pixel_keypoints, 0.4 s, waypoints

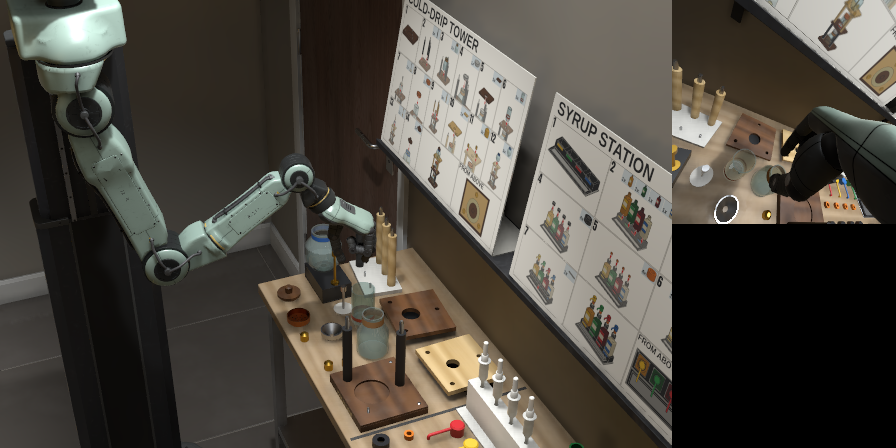R 40 74 2282, 1 85 52, 100 -2 2, 20, tips 19 29 149, 20 83 150, 8 53 90, -14 49 80. Base. Camera 1520, -1 -84 -54

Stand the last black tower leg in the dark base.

R520428552512497548529490554t500500500i499501500m500500500r500500500 B500500500
